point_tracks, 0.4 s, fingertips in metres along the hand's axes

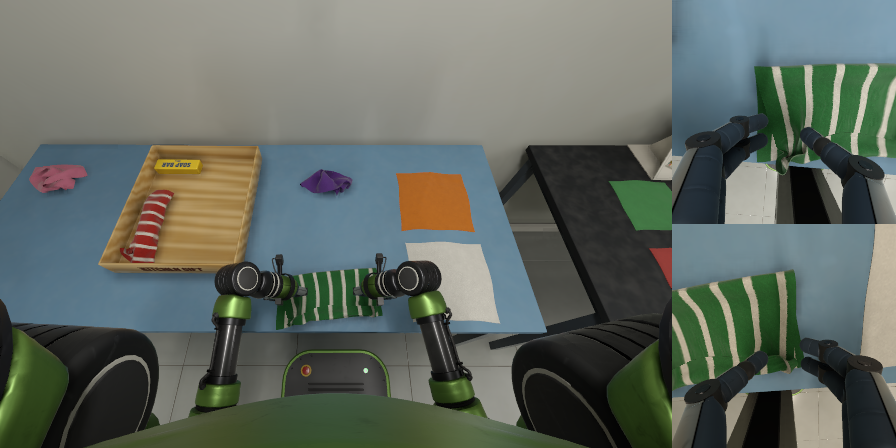R 109 200 811, 1 37 93, 100 -2 0, 34, tips 0 -26 146, 12 25 146, -12 25 147. L -140 203 811, 0 38 93, 100 -1 1, 34, tips 0 26 145, 12 -25 146, -12 -24 146. Base. Head 0 60. Camera 880, 0 -49 -87
0: (378.1, 285.2, 0.700)
1: (363.3, 292.4, 0.811)
2: (382.0, 292.1, 0.811)
3 thumb: (0.000, -0.026, 0.146)
4 index: (0.012, 0.025, 0.146)
5 middle: (-0.012, 0.025, 0.147)
10: (278.9, 286.3, 0.700)
11: (295.8, 293.0, 0.811)
12: (277.2, 293.3, 0.811)
13 thumb: (0.000, 0.026, 0.145)
14 index: (0.012, -0.025, 0.146)
15 middle: (-0.012, -0.024, 0.146)
base: (0.000, 0.000, 0.000)
head: (-0.001, 1.052)

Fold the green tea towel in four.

0: (368.3, 264.5, 0.739)
1: (355.6, 277.4, 0.847)
2: (373.4, 276.7, 0.847)
3 thumb: (0.000, -0.026, 0.145)
10: (286.0, 268.0, 0.736)
11: (300.8, 280.1, 0.844)
12: (282.7, 280.7, 0.842)
15 middle: (-0.012, -0.025, 0.146)
head: (-0.002, 1.051)
